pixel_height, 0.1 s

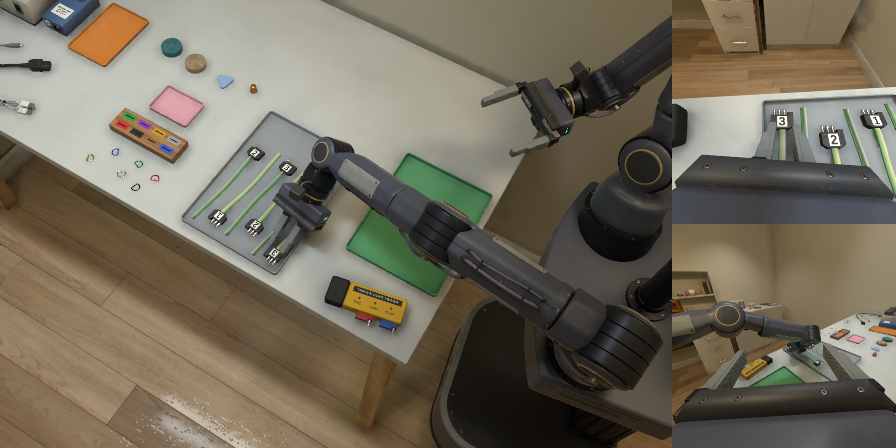R 357 1072 804, -93 10 -36, -36 -2 93, 110. L -67 1334 678, -48 68 -55, -75 -1 66, 22. Camera 1358, 3 88 48, 100 -4 0

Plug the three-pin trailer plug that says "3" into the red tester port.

R501125286500500500500 L277242021500500500500
